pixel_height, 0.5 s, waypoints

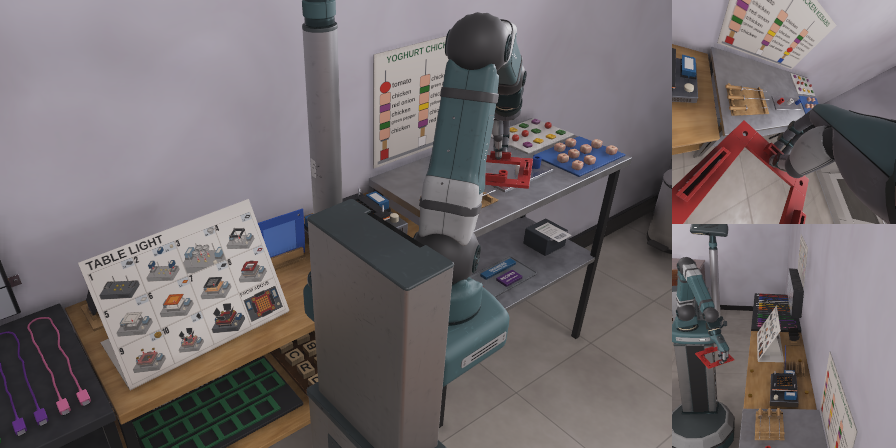R 372 670 1343, 4 99 -12, 30 10 95, 5, tips 16 36 124, 22 56 125, 4 56 125. Base. Camera 1033, -2 54 84, 100 3 0

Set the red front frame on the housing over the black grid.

R498151363500500500495t505527488i498484493m501493496 B635512604
